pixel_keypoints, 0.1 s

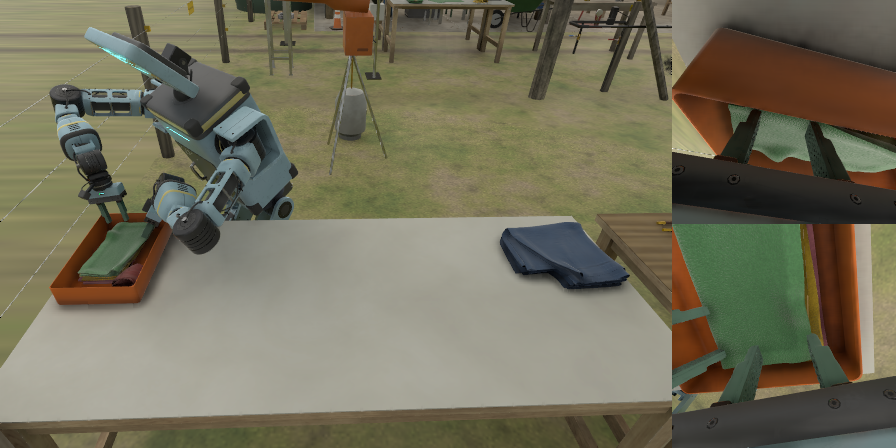R -757 -20 1466, 13 86 50, -99 13 3, 50. L -651 19 1468, -56 69 46, 5 58 -81, 50. Base. Camera 931, 1 -81 -58

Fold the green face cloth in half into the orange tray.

R268442499 L325469499 B500500500
